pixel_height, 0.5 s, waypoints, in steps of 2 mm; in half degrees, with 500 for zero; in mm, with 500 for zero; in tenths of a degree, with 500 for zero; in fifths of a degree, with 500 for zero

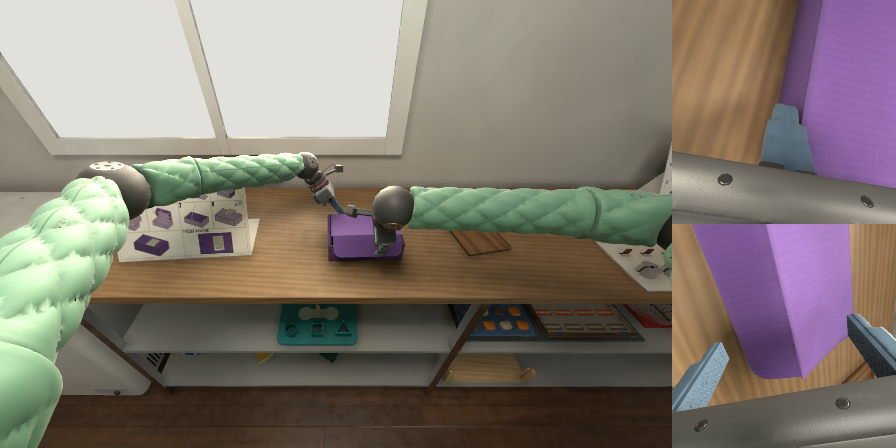R 116 511 557, -2 84 54, -2 -54 84, 110. L 20 589 747, 58 80 -18, 3 -24 -97, 0. Base. Head 0 40. Camera 1478, 0 65 76, 100 0 0

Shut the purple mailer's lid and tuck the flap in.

R373243453503500500500 L341212444500500500501 B500500500 E501500
